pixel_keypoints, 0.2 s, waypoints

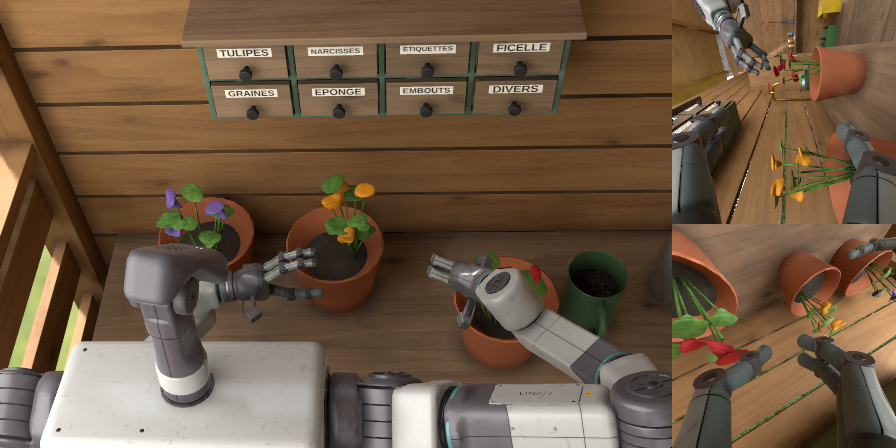R 208 80 1608, -28 -15 95, -92 -25 -31, 27, tips 0 -22 145, 12 23 146, -12 22 146. L -46 100 1703, 99 -13 -1, 8 55 83, 118, tips 0 68 145, 12 -67 146, -12 -67 146. Camera 2260, -5 -62 -78

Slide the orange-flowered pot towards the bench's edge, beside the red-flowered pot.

R619608516606581514585577517t500502501i500498500m500498500 L405609510470619512457544524t500500500i500500500m500501500
